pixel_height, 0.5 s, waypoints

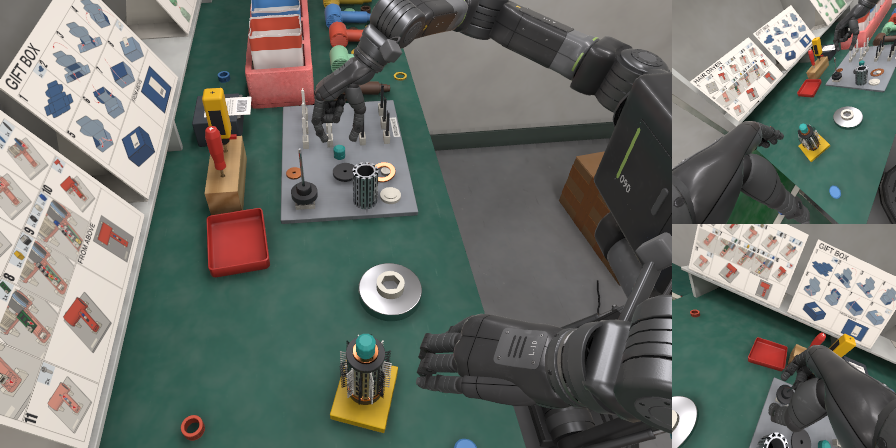R -16 600 767, 0 96 -28, -100 0 0, 23, tips 15 20 124, 15 72 125, 7 43 74, -10 40 66, -21 39 59. L 143 508 250, 8 98 16, 89 0 -45, 96, tips 15 12 123, 21 -106 124, 4 -106 125, -13 -107 122, -28 -104 102. Base. Camera 840, -3 74 67, 100 3 0

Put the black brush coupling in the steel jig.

R302140157481503501505t500497500i500504500m500500501r500500501l500500501 L489370332500500500500 B500500500
